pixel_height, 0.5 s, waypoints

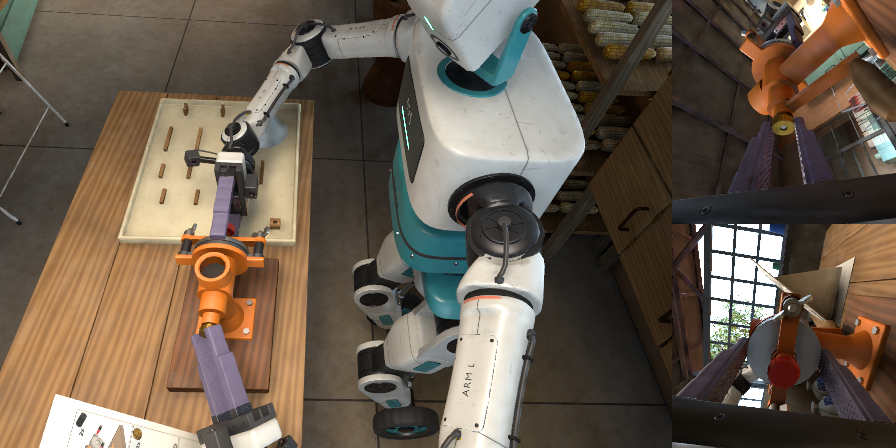R -147 676 441, 0 0 -100, 0 100 0, 88. L -147 675 282, -39 -33 86, -64 77 0, 27. Base. Camera 835, 5 80 60, 100 -6 0

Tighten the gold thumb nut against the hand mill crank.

R222248159500500500490 L207337160499500500511 B500500500
